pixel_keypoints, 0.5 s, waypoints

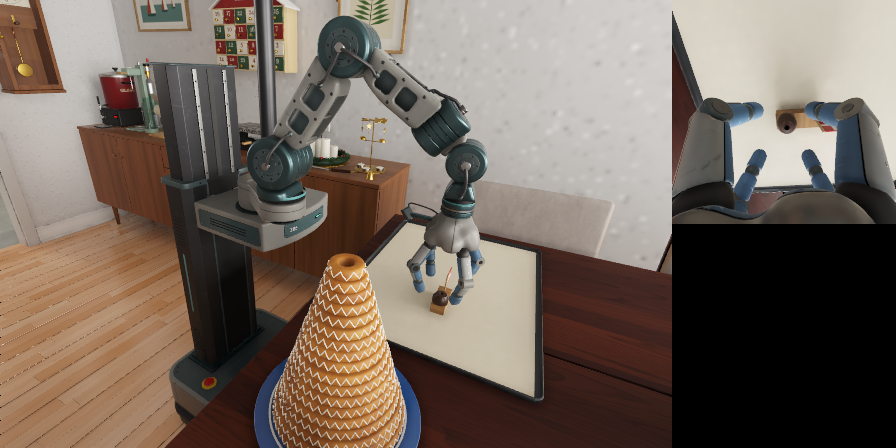R 224 123 719, -4 91 42, 98 -6 21, 80, tips 0 -49 157, 50 0 158, 0 50 157, -50 0 157. Base. Camera 478, 4 -91 -41

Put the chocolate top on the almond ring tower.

R614529521593605526617601512t500523500i477500500m500478500r522500500 B500500500
